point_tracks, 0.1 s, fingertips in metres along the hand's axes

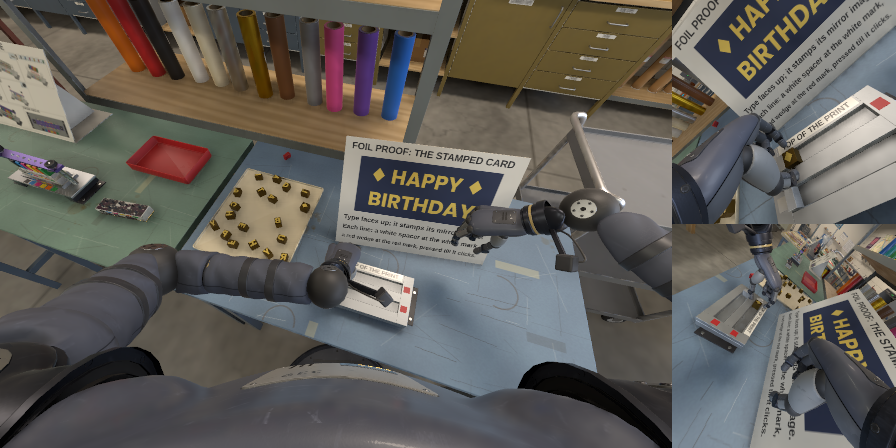R 311 52 604, -5 51 86, -93 -34 15, 21, tips 15 22 125, 15 72 126, 7 43 74, -10 40 66, -21 39 59. L 34 119 660, 1 48 88, -31 84 -45, 25, tips 15 -18 124, 15 -72 125, 7 -44 69, -10 -42 60, -21 -39 55. Base. Camera 675, 0 -52 -85
0: (496.2, 218.3, 0.501)
1: (475.0, 248.2, 0.601)
2: (457.6, 242.0, 0.607)
3 thumb: (0.015, 0.022, 0.125)
4 index: (0.015, 0.072, 0.126)
5 middle: (0.007, 0.043, 0.074)
6 ring: (-0.010, 0.040, 0.066)
7 little: (-0.021, 0.039, 0.059)
10: (349.8, 251.2, 0.555)
11: (345.5, 276.9, 0.650)
12: (350.4, 261.1, 0.670)
13 thumb: (0.015, -0.018, 0.124)
14 index: (0.015, -0.072, 0.125)
15 middle: (0.007, -0.044, 0.069)
16 ring: (-0.010, -0.042, 0.060)
17 little: (-0.021, -0.039, 0.055)
base: (0.000, 0.000, 0.000)

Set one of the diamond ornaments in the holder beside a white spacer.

4 index: (0.015, 0.072, 0.125)
5 middle: (0.007, 0.044, 0.074)
7 little: (-0.021, 0.040, 0.059)
10: (349.8, 246.6, 0.535)
11: (345.5, 273.7, 0.631)
12: (350.5, 257.5, 0.651)
13 thumb: (0.014, -0.019, 0.125)
15 middle: (0.006, -0.044, 0.073)
16 ring: (-0.010, -0.040, 0.065)
17 little: (-0.021, -0.039, 0.057)
